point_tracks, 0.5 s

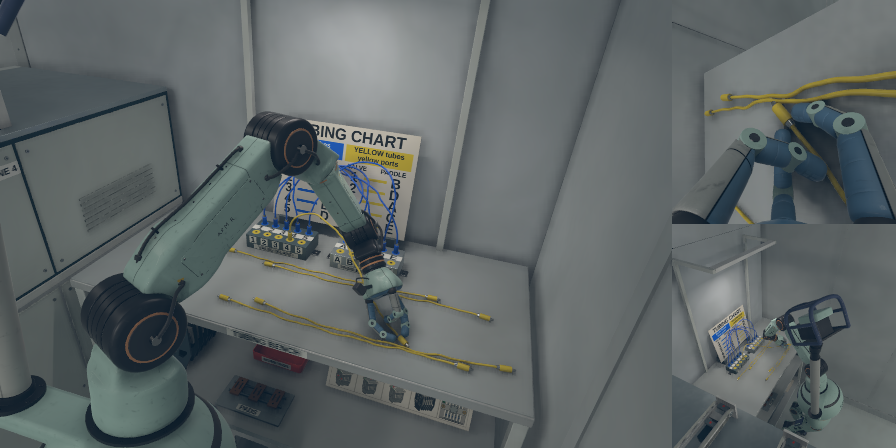R 142 244 991, 34 90 -26, -34 38 86, 28, tips 0 29 102, 17 7 146, -17 8 146. Base. Camera 712, 4 -87 -49
0: (378.7, 281.6, 1.022)
1: (403.4, 330.1, 0.970)
2: (393.6, 333.6, 1.011)
3: (0.000, 0.029, 0.102)
4: (0.017, 0.007, 0.146)
5: (-0.017, 0.008, 0.146)
base: (0.000, 0.000, 0.000)

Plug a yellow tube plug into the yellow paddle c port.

0: (378.8, 282.2, 1.022)
1: (400.7, 331.7, 0.982)
2: (396.3, 333.2, 1.000)
4: (0.001, 0.002, 0.139)
5: (0.001, 0.001, 0.138)
